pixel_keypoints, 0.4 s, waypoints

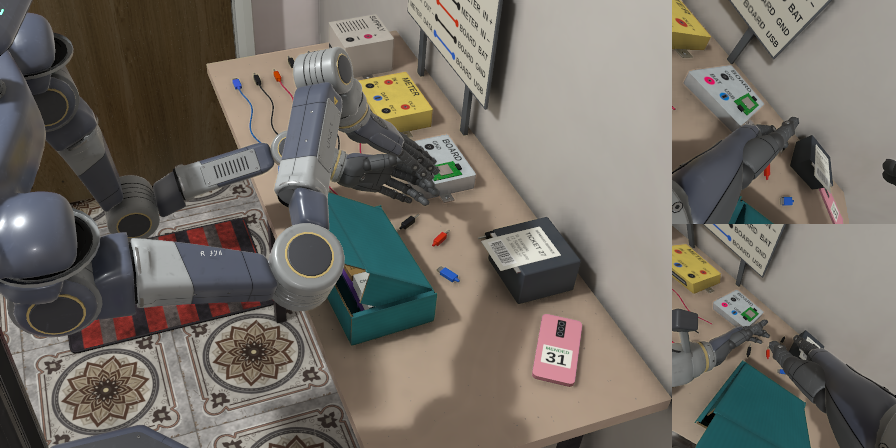R 51 -79 1410, -15 76 63, 92 -12 37, 49, tips 69 88 87, 35 146 93, 6 157 98, -23 148 93, -49 123 83. L 137 -54 1548, 70 58 -41, -64 26 -73, 0, tips 69 -88 87, 27 -90 123, 5 -115 127, -17 -102 123, -49 -124 82. Base. Camera 1118, 0 -73 -68

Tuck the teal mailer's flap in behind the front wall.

R544335500t500500500l500500500 L528400500t500500500i498518498m500521503r502519501l500500500 B500500500
